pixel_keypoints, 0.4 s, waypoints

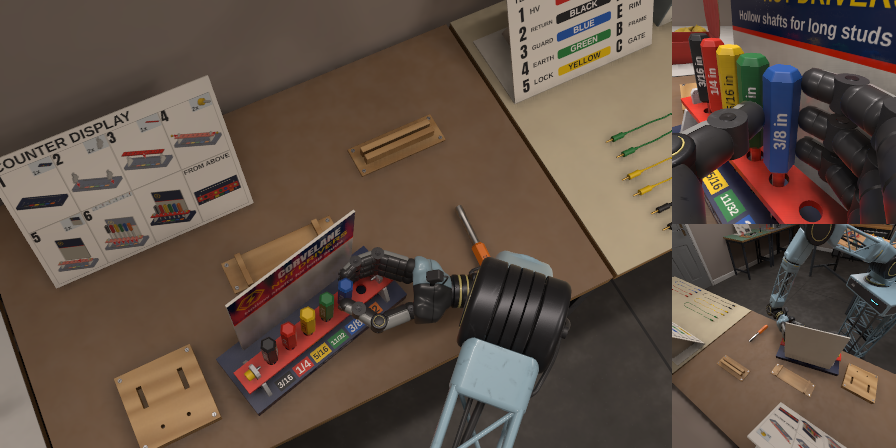R 27 117 1393, -100 -1 -1, 0 -92 40, 24, tips 0 -27 176, 30 21 178, 0 21 178, -30 21 178. Base. Camera 2275, 1 -39 -92

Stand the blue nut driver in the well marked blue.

R581598500514617499514578501t500499499i500501500m500501500r500501500 B500500500
